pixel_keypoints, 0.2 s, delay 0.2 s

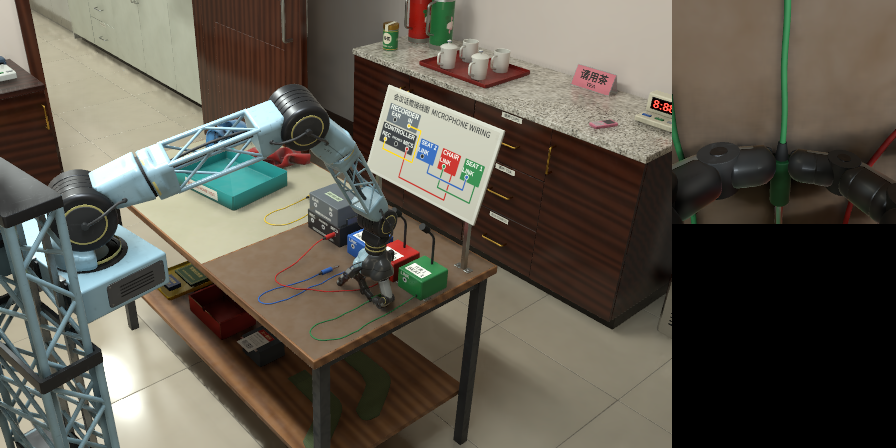R 106 221 2151, -2 85 53, -58 -44 68, 7, tips 0 -18 156, 30 117 163, 0 12 158, -30 118 163. Base. Camera 1280, 0 -86 -51

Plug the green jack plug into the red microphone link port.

R536549494536602496532597493t500517491i500487509m500476485r500487509
